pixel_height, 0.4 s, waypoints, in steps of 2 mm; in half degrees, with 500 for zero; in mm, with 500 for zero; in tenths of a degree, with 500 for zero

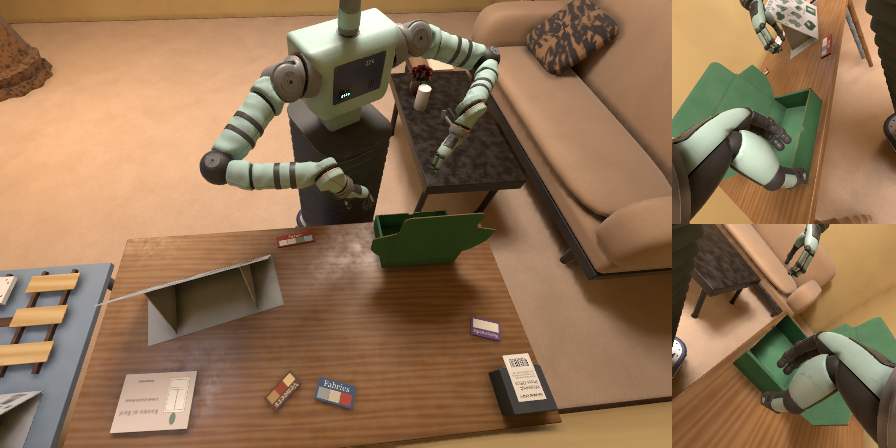R 80 793 582, 0 100 0, 99 0 15, 35, tips 13 15 104, 17 63 105, 4 63 105. L 370 791 759, 0 100 0, 58 0 82, 35, tips 13 -15 104, 18 -63 105, 4 -63 105. Base. Camera 1769, 1 84 54, 100 -2 0

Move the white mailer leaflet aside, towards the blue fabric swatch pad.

R356204488500500500499t500500499m500500500 L437164489500501501499t500500500i500501500m500500500 B503474535
